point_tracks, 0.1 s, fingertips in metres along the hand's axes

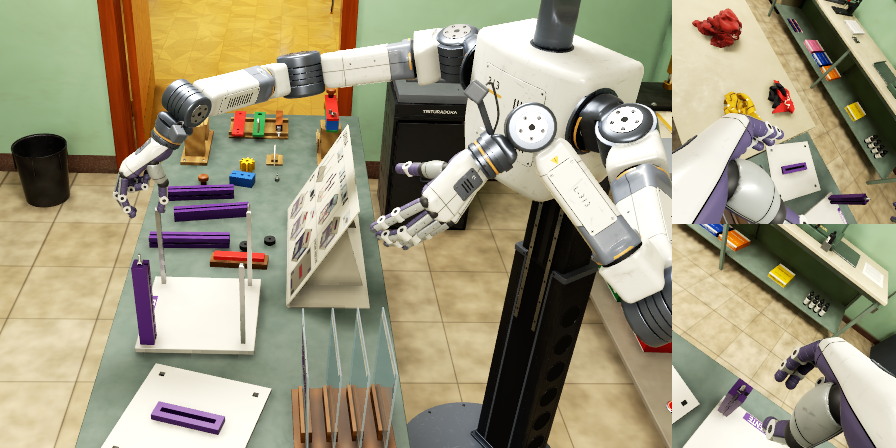R -369 -32 1506, 6 90 42, -99 12 -12, 39, tips 15 20 125, 24 74 125, 6 74 125, -10 40 66, -21 39 60. L 82 -38 1144, -75 12 65, 32 -79 53, 96, tips 15 12 123, 21 -106 124, 4 -106 125, -13 -107 122, -28 -104 102. Base. Camera 1134, 5 -84 -54
0: (135.2, 148.7, 1.455)
1: (160.9, 205.0, 1.509)
2: (130.0, 208.6, 1.502)
3 thumb: (0.015, 0.020, 0.125)
4 index: (0.024, 0.074, 0.125)
5 middle: (0.006, 0.074, 0.125)
6 ring: (-0.010, 0.040, 0.066)
7 little: (-0.021, 0.039, 0.060)
10: (460.0, 184.8, 1.067)
11: (401.3, 167.9, 1.175)
12: (379.0, 228.2, 1.114)
13 thumb: (0.015, 0.012, 0.123)
14 index: (0.021, -0.106, 0.124)
15 middle: (0.004, -0.106, 0.125)
16 ring: (-0.013, -0.107, 0.122)
17 little: (-0.028, -0.104, 0.102)
base: (0.000, 0.000, 0.000)

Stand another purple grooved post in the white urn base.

0: (140.9, 150.2, 1.495)
1: (171.9, 200.6, 1.558)
2: (142.9, 209.7, 1.541)
4 index: (0.024, 0.075, 0.125)
6 ring: (-0.011, 0.040, 0.066)
10: (460.2, 184.7, 1.067)
11: (401.5, 167.8, 1.175)
12: (379.2, 228.2, 1.114)
